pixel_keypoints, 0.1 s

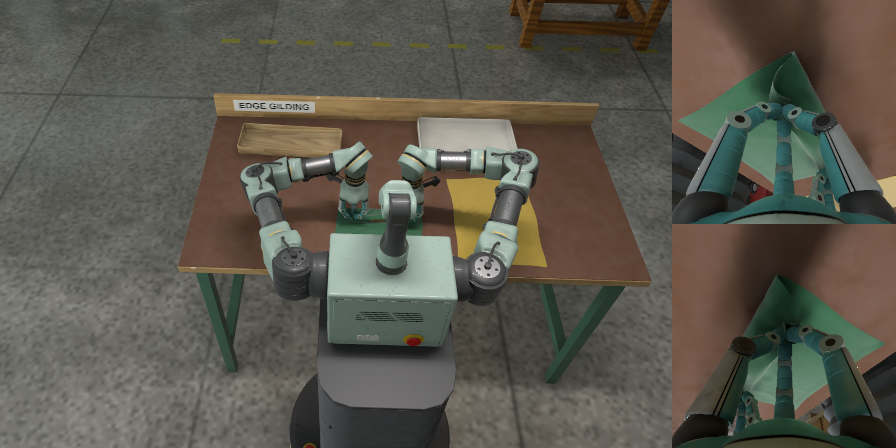R 219 -25 1748, -1 64 77, -7 76 -64, 2, tips 0 -5 147, 9 6 146, -8 6 146. L 55 -33 1755, 0 64 77, 8 -76 64, 2, tips 0 5 147, 8 -5 147, -10 -6 146. Base. Camera 1360, 1 -64 -77

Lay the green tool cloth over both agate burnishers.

R573446499569484498569489501t500495497i499498497m500499497 L517442499517480497516485501t500505497i500501497m502501497 B500500500
